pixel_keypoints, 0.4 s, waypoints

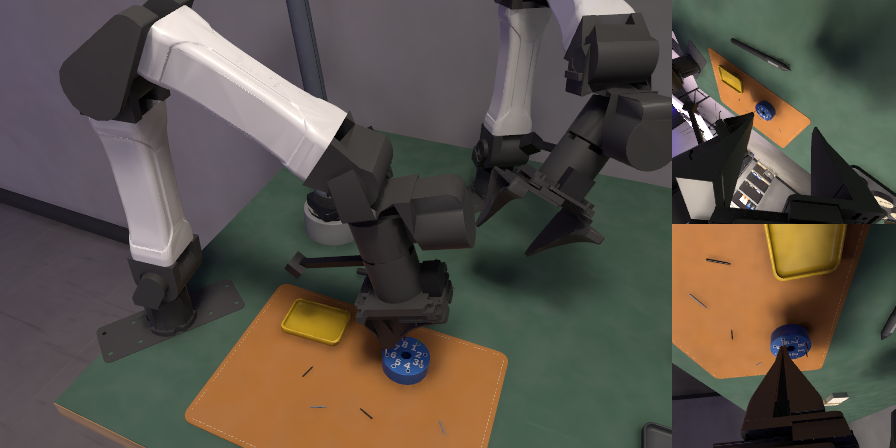R 61 144 649, 33 80 51, 31 -60 74, 1. L 225 13 694, -50 82 29, 86 50 6, 75. Camera 567, -2 -78 -62

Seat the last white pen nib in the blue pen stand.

R519569506547685508550670503 L723398502697540502637487500
